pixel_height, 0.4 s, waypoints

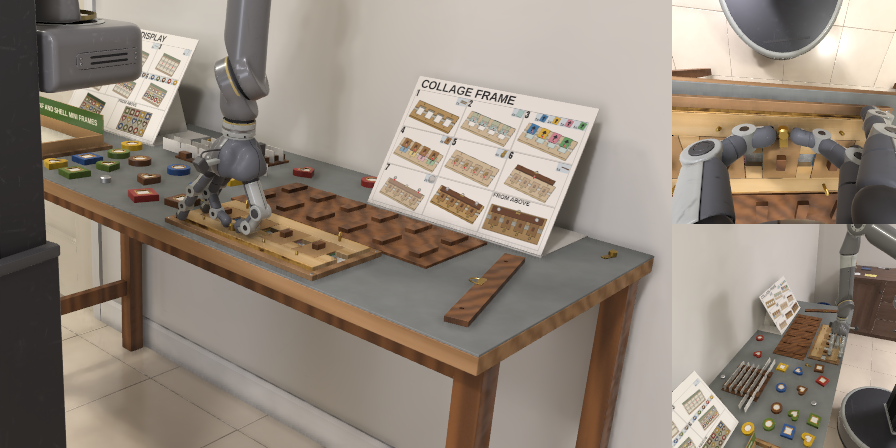R -159 516 1499, -4 100 5, -76 -6 64, 17, tips 0 -22 158, 30 106 171, 0 18 160, -30 106 170. Base. Camera 539, 2 32 95, 100 -6 0

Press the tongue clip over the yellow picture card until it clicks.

R232226024500501500504t500499500i500515489m500502500r500514490
